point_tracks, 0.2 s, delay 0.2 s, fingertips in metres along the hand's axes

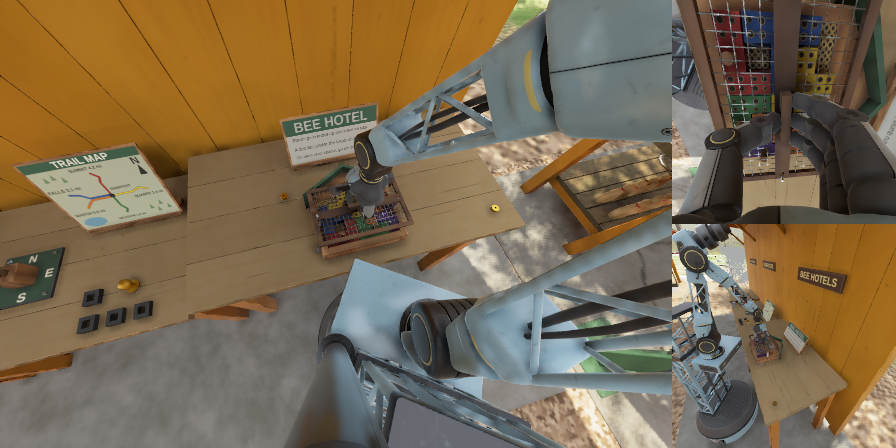R 78 -65 708, -4 31 95, -23 -93 29, 8, tips 0 -14 173, 30 16 177, 0 17 177, -30 18 177. Base. Camera 760, 0 -41 -91
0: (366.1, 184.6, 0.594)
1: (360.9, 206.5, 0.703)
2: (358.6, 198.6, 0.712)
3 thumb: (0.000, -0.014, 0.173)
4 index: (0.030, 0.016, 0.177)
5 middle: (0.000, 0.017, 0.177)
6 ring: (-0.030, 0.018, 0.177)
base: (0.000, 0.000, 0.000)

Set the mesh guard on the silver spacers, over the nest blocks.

0: (366.1, 184.8, 0.594)
1: (360.8, 206.4, 0.704)
2: (358.7, 199.1, 0.711)
3 thumb: (0.000, -0.015, 0.173)
4 index: (0.030, 0.017, 0.177)
5 middle: (0.000, 0.018, 0.177)
6 ring: (-0.030, 0.019, 0.177)
